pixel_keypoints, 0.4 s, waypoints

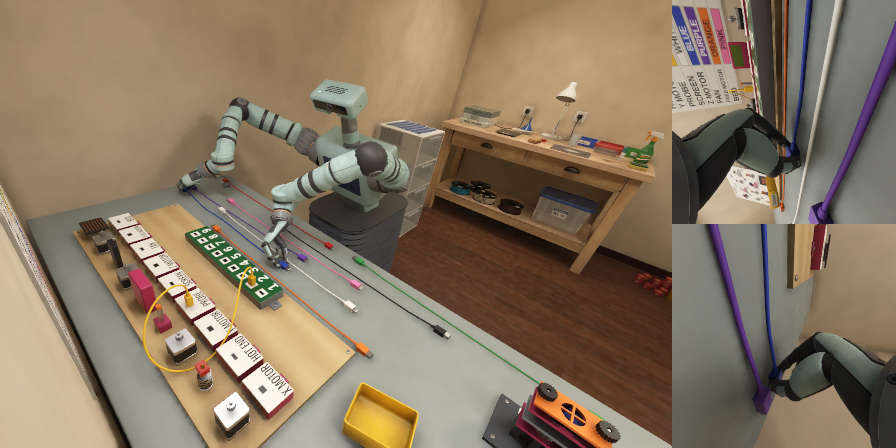R -583 -136 1173, -63 32 71, -64 29 -71, 4, tips 12 27 104, 13 51 105, 6 37 59. L -155 110 861, 41 91 -4, 67 -28 69, 5, tips 12 -25 105, 13 -49 106, 6 -37 61. Base. Camera 565, 12 -85 -51

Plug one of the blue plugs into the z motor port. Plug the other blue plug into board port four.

R358417485350438483347439490t502513496i502487496m500500495 L427487488446544485441547491t502485495i503515494m500500495 B500500500
